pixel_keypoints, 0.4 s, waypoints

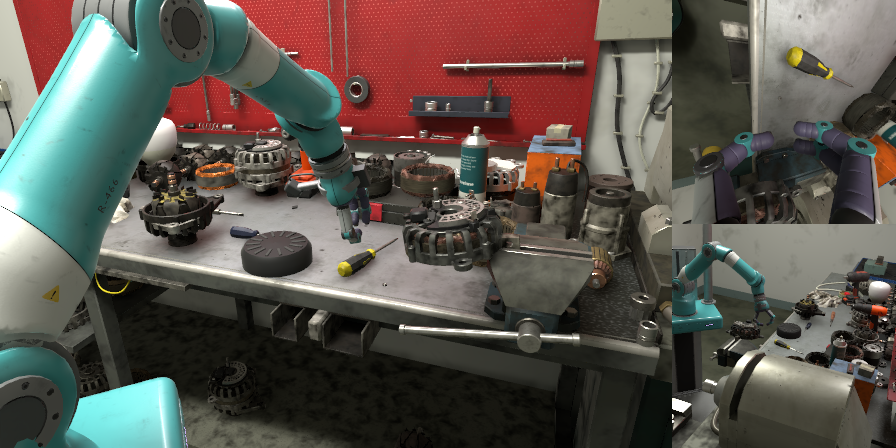R 40 10 757, 34 74 58, 18 -66 73, 17, tips 0 -16 108, 10 15 110, -10 15 109. Camera 409, -5 -93 -37

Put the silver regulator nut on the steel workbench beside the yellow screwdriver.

R497417499521521497524495502t500499500i500500500m500500500
